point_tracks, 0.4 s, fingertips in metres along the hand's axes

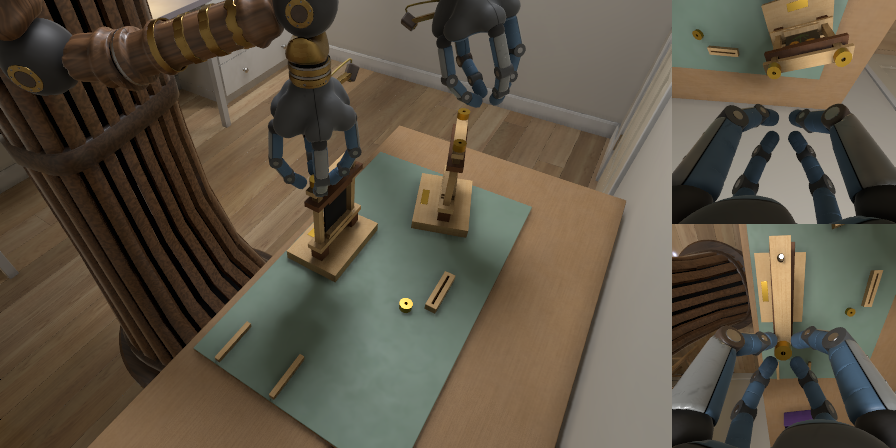R -33 -80 755, 2 70 71, 19 70 -69, 33, tips 0 -26 179, 26 0 179, 0 26 179, -26 0 179. L 261 -227 760, 35 79 51, -24 -46 86, 26, tips 0 23 178, 23 0 179, 0 -23 179, -23 0 179. Base. Camera 720, -2 -70 -72
0: (311.7, 114.6, 0.669)
1: (313.2, 166.7, 0.773)
2: (318.1, 186.0, 0.737)
3 thumb: (0.000, -0.026, 0.179)
4 index: (0.026, 0.000, 0.179)
5 middle: (0.000, 0.026, 0.179)
6 ring: (-0.026, 0.000, 0.179)
10: (474.0, 19.3, 0.699)
11: (479.9, 88.1, 0.780)
12: (494.2, 93.5, 0.741)
13 thumb: (0.000, 0.023, 0.178)
14 index: (0.023, 0.000, 0.179)
15 middle: (0.000, -0.023, 0.179)
16 ring: (-0.023, 0.000, 0.179)
base: (0.000, 0.000, 0.000)

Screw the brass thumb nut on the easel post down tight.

0: (312.1, 114.2, 0.668)
1: (302.9, 170.6, 0.764)
2: (328.6, 181.1, 0.744)
3 thumb: (0.000, -0.027, 0.179)
4 index: (0.025, 0.000, 0.178)
5 middle: (0.000, 0.027, 0.179)
10: (473.9, 19.3, 0.699)
11: (479.8, 88.0, 0.780)
12: (494.2, 93.5, 0.740)
